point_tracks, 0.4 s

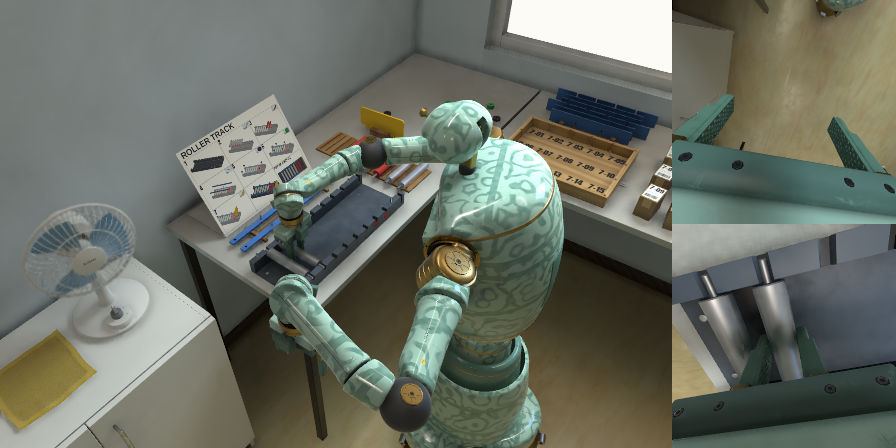R -117 79 1609, 6 73 68, 63 -56 54, 29. L -77 292 1199, 4 72 69, 82 37 -44, 110. Base. Camera 1998, -5 -73 -69
0: (291.0, 220.0, 1.527)
1: (289.9, 254.7, 1.595)
2: (301.0, 245.0, 1.622)
10: (294.9, 323.2, 1.116)
11: (323.9, 369.8, 1.171)
12: (277.4, 341.6, 1.228)
base: (0.000, 0.000, 0.000)

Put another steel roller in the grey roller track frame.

0: (291.3, 220.2, 1.527)
1: (288.9, 255.9, 1.593)
2: (302.5, 244.1, 1.625)
10: (295.0, 323.1, 1.116)
11: (323.9, 369.8, 1.171)
12: (277.5, 341.5, 1.228)
